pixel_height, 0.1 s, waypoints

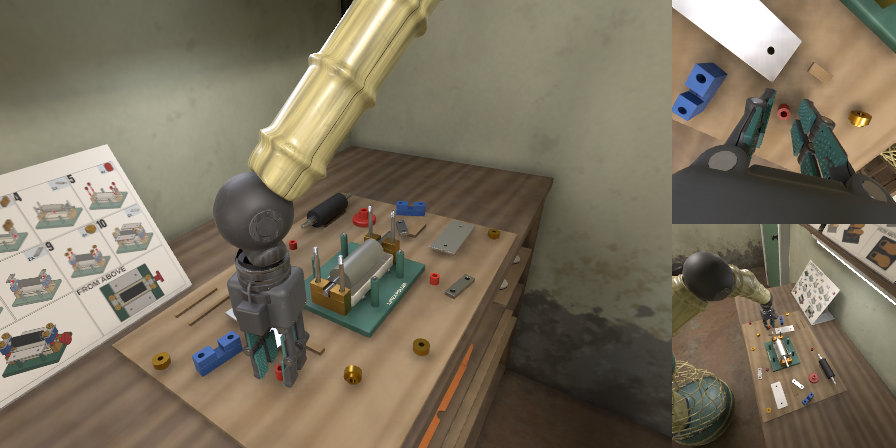R -101 424 385, 0 100 0, 94 0 -34, 33. Base. Camera 464, -3 48 87, 100 5 0

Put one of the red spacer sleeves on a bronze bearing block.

R280365027500500501500 B500500500
